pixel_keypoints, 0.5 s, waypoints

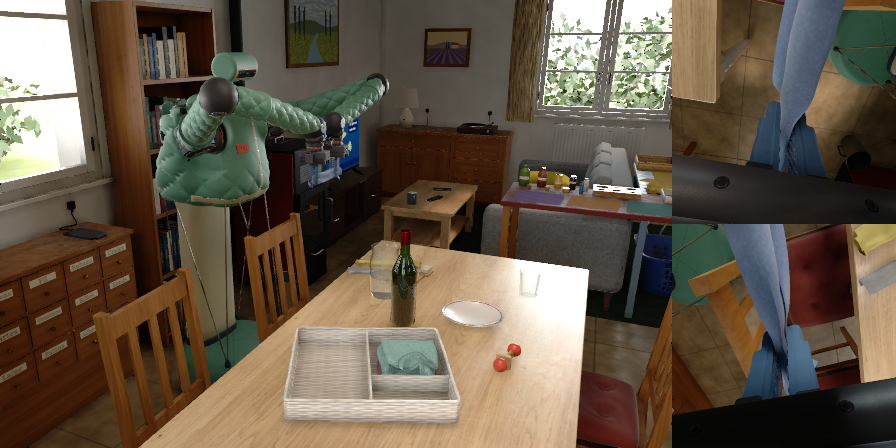R -81 -167 2181, 0 96 29, 89 13 -44, 8. L -8 -209 2317, 0 96 30, -89 -14 44, 8. Base. Camera 811, 0 -95 -30

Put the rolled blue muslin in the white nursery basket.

R477389499476435498479435500 L497380499495423498498424500 B513361502
